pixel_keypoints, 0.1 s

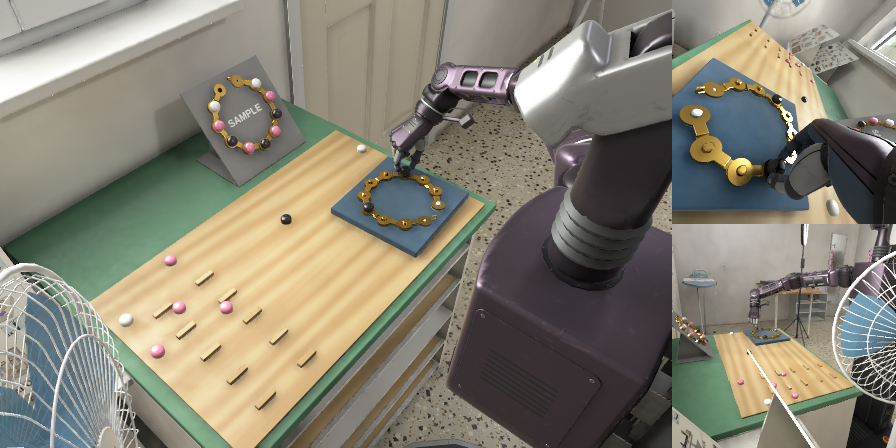R 153 -124 1166, 1 70 71, -89 33 -31, 9, tips 13 25 104, 14 55 105, 5 38 53, -9 36 47, -18 35 42. Base. Camera 793, 0 -70 -71

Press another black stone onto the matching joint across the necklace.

R574349503572414502565419504t501510497i500490497m500500500r500500500l500500500 B500500500
